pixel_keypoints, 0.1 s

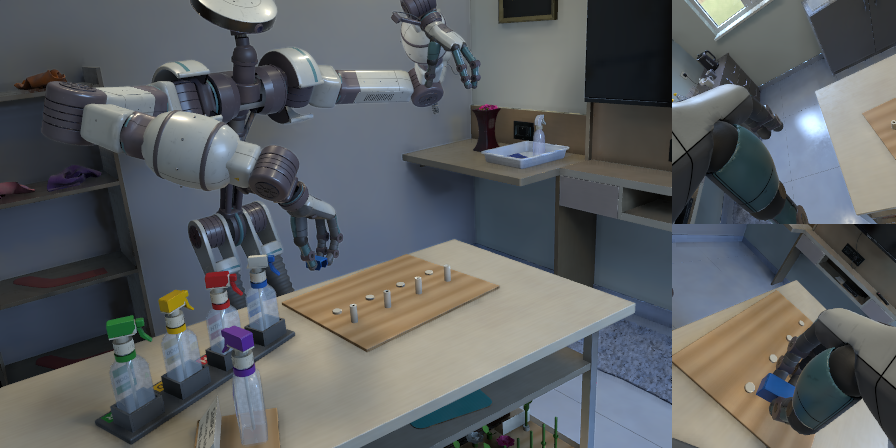R -39 76 1354, 10 95 30, 64 -29 71, 17, tips 21 39 153, 33 76 155, 8 76 154. L 317 -398 1731, 9 95 31, -68 -17 72, 119, tips 21 14 152, 30 -130 154, 6 -130 154. Base. Camera 656, -9 -95 -31

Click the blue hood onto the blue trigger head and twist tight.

R457447480461529485466524479t504530489i498483494m499485493 L609221500592287500631288500 B500500500
